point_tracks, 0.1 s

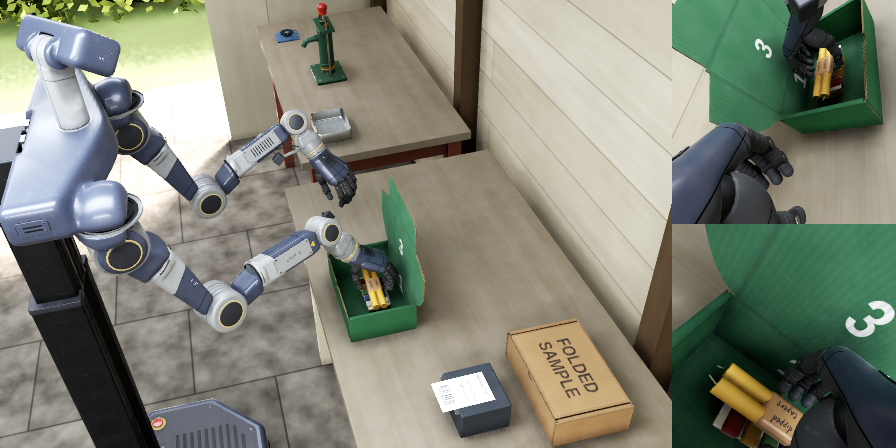R 94 148 1822, 8 78 62, 97 -19 12, 52, tips 15 12 124, 21 79 125, 4 79 125, -13 79 122, -27 81 109. L 0 -68 1953, 17 70 69, -74 -37 57, 30, tips 15 -24 125, 21 -69 125, 4 -69 126, -12 -70 122, -27 -72 109. Base. Camera 1314, -8 -78 -62
0: (369.8, 245.2, 1.748)
1: (358.4, 284.3, 1.818)
2: (385.9, 278.6, 1.826)
3: (0.015, 0.012, 0.124)
4: (0.021, 0.079, 0.125)
5: (0.004, 0.079, 0.125)
6: (-0.013, 0.079, 0.122)
7: (-0.027, 0.081, 0.109)
10: (327.1, 164.2, 1.870)
11: (328.4, 194.6, 1.967)
12: (342.0, 201.1, 1.938)
13: (0.015, -0.024, 0.125)
14: (0.021, -0.069, 0.125)
15: (0.004, -0.069, 0.126)
16: (-0.012, -0.070, 0.122)
17: (-0.027, -0.072, 0.109)
base: (0.000, 0.000, 0.000)

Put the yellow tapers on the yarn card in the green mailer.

0: (368.6, 231.2, 1.718)
1: (357.8, 271.7, 1.787)
2: (384.8, 265.5, 1.796)
3: (0.015, 0.014, 0.124)
4: (0.021, 0.079, 0.126)
10: (327.1, 164.3, 1.870)
11: (328.5, 194.7, 1.966)
12: (341.9, 201.1, 1.939)
14: (0.021, -0.069, 0.126)
15: (0.004, -0.069, 0.125)
16: (-0.012, -0.071, 0.122)
